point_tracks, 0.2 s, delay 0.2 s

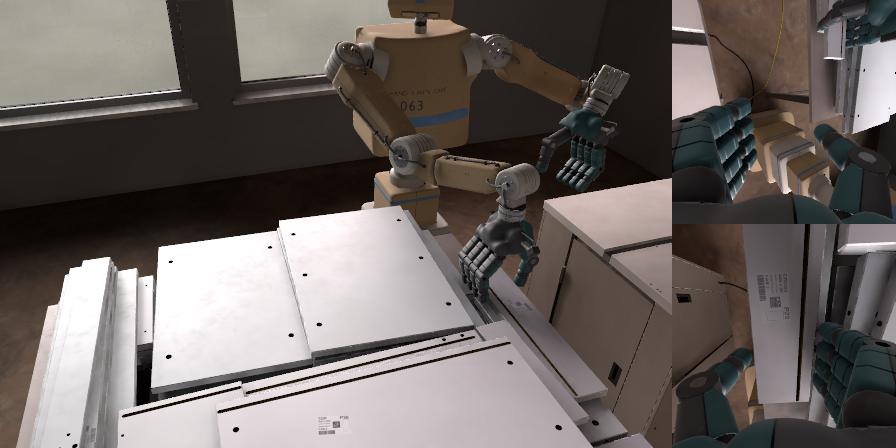R 396 140 1353, -2 88 48, -96 10 -24, 95, tips 0 -62 180, 43 59 183, 14 59 183, -14 59 183, -43 59 183. L 620 -146 1539, -42 88 24, -86 -30 -40, 90, tips 0 59 180, 43 -56 184, 14 -56 184, -14 -56 184, -43 -56 184. Camera 1683, -1 -84 -54
0: (505.4, 237.6, 1.296)
1: (517.8, 277.0, 1.367)
2: (475.7, 283.1, 1.340)
3: (0.000, -0.062, 0.180)
4: (0.043, 0.059, 0.183)
5: (0.014, 0.059, 0.183)
6: (-0.014, 0.059, 0.183)
7: (-0.043, 0.059, 0.183)
10: (580.4, 130.9, 1.510)
11: (543.8, 163.6, 1.517)
12: (571.4, 177.0, 1.561)
13: (0.000, 0.059, 0.180)
14: (0.043, -0.056, 0.184)
15: (0.014, -0.056, 0.184)
16: (-0.014, -0.056, 0.184)
17: (-0.043, -0.056, 0.184)

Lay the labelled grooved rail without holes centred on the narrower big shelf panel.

0: (511.2, 244.9, 1.275)
1: (524.5, 285.2, 1.343)
2: (481.8, 291.8, 1.315)
3: (0.000, -0.063, 0.180)
4: (0.043, 0.060, 0.183)
5: (0.014, 0.060, 0.183)
6: (-0.014, 0.058, 0.183)
10: (580.4, 130.9, 1.510)
11: (543.7, 163.5, 1.517)
12: (571.4, 177.0, 1.561)
14: (0.043, -0.057, 0.184)
16: (-0.014, -0.056, 0.183)
17: (-0.043, -0.056, 0.183)
